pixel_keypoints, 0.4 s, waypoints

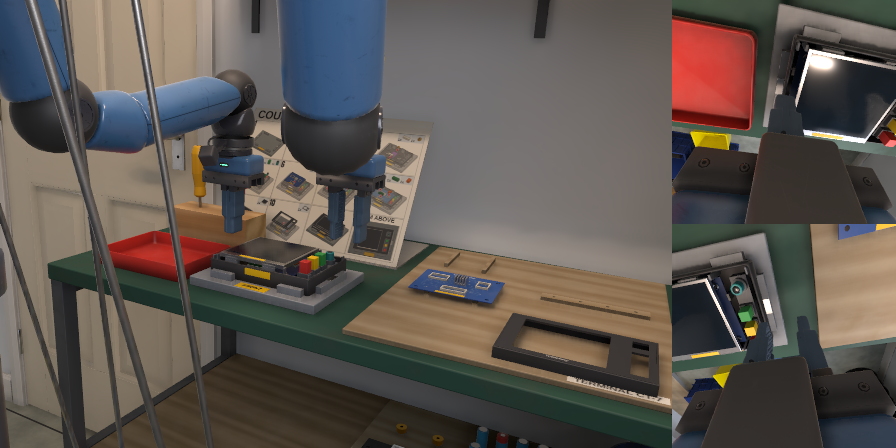R 19 13 939, -4 97 25, 89 15 -43, 30. L -177 2 1041, -4 97 25, 89 15 -43, 0. Base. Camera 357, 4 -97 -25

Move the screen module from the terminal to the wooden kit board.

R485412530 L397397500 B500500500
